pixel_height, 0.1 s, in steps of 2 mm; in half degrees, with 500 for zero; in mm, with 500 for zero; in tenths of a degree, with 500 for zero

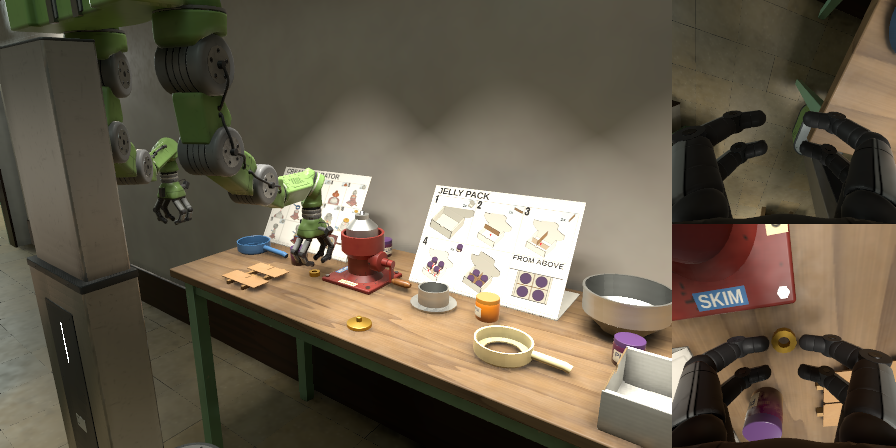R -85 526 1403, 0 100 0, -74 0 -67, 29, tips 18 -22 131, 18 23 131, -18 23 131, -18 -22 131. L -581 445 1634, 0 100 0, 91 0 -42, 36, tips 19 26 131, 18 -26 131, -18 -26 131, -18 26 131. Base. Camera 1344, -1 27 96, 100 3 0

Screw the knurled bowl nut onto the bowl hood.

R313270398500500500496t500501500i500498500m500499500r500501500 L174222450t500500499i500500500m500500500r500500500 B500500500
